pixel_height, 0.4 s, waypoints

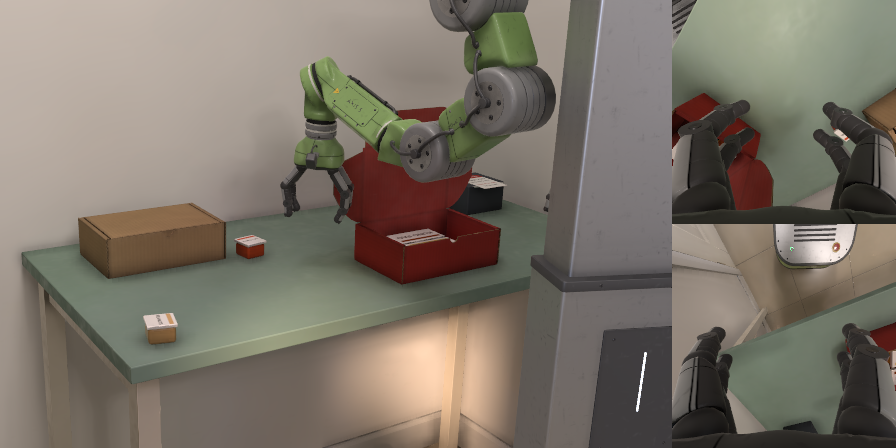R 525 492 1764, 0 100 0, -98 0 -20, 126, tips 18 -74 147, 18 74 147, -18 74 147, -18 -74 147. L -21 494 1683, -2 100 6, -98 -3 20, 81, tips 18 51 147, 18 -46 147, -18 -44 147, -18 45 147. Base. Camera 634, 1 30 96, 100 -3 0

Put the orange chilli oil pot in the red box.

R585206141t500500500i500500500m500500500r500500500 L262198134494558500497t500496500i500499500m500497500r500502500 B500500500
